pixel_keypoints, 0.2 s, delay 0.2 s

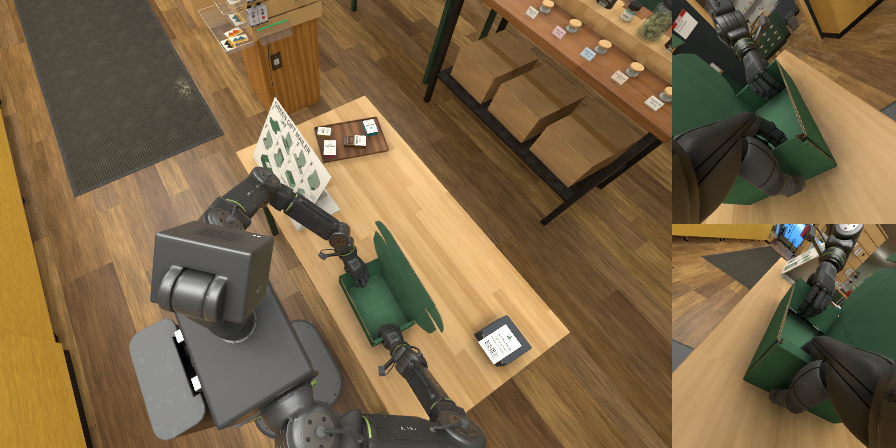R 156 384 1155, -9 40 91, -27 -89 37, 8, tips 12 25 104, 18 44 105, 4 47 105, -10 50 102, -23 67 92. L 61 194 1222, 0 47 88, -61 -70 37, 46, tips 13 -11 105, 18 -66 106, 4 -72 105, -11 -70 102, -23 -67 92. Base. Camera 1219, 1 -44 -90

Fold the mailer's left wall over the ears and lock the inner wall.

R554664507545675507544666504t502519494i498490496m500495498r500498499l500499500 L517562509510570507519586513t500492499i500508499m500508500r500501500l500502500 B500500500
